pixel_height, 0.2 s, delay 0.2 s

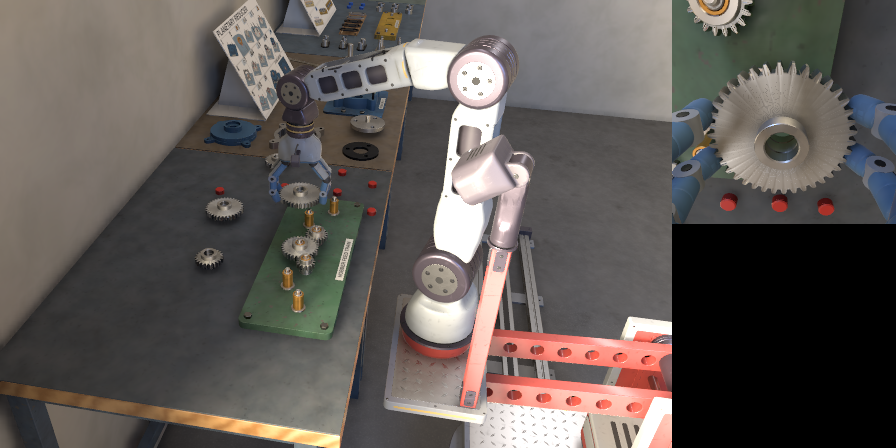R -56 737 1232, 0 100 0, -100 0 5, 85, tips 18 -52 147, 18 49 147, -18 49 147, -18 -52 147. Base. Camera 826, 2 55 83, 100 -3 0

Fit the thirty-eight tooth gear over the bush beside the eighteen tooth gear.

R308201080500500500485t500529497i500455490m500454490r500549489 B500500500
